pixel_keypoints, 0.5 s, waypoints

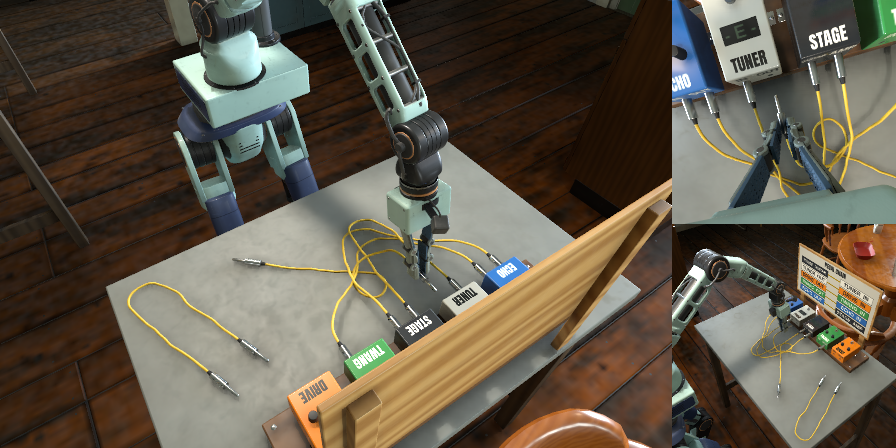R 159 81 873, 11 76 63, -85 41 -34, 12. Base. Camera 769, -2 -66 -75

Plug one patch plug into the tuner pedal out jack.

R592506477595575475587582480 B500500500
